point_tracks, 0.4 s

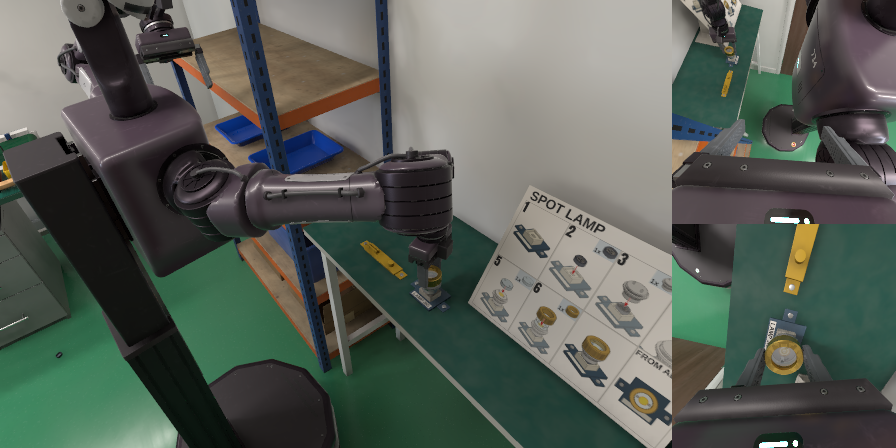R 215 114 1006, 12 77 63, 60 -56 57, 51. L -337 -299 962, 36 93 7, -82 35 -46, 110. Base. Camera 1621, -11 -77 -63
0: (429.8, 233.4, 0.930)
1: (421.2, 282.7, 0.986)
2: (436.2, 263.3, 1.026)
10: (160.1, 34.1, 0.954)
11: (151.3, 92.9, 0.932)
12: (209.3, 80.7, 0.992)
base: (0.000, 0.000, 0.000)

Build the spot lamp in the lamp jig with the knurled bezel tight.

0: (429.9, 236.1, 0.935)
1: (422.0, 284.0, 0.992)
2: (435.5, 266.5, 1.029)
10: (160.2, 34.1, 0.954)
11: (151.3, 92.9, 0.932)
12: (209.4, 80.7, 0.992)
